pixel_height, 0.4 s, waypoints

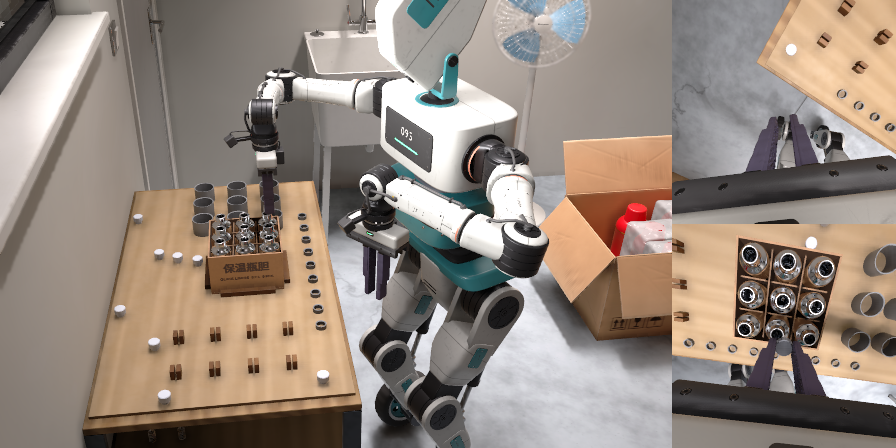R -172 945 1667, 1 100 1, -13 0 99, 25. L 84 938 1291, 0 100 0, -75 0 67, 20. Base. Camera 1145, 0 51 86, 100 0 0

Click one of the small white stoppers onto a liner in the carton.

R267209195499500501475 L375289206500500500500 B500500500
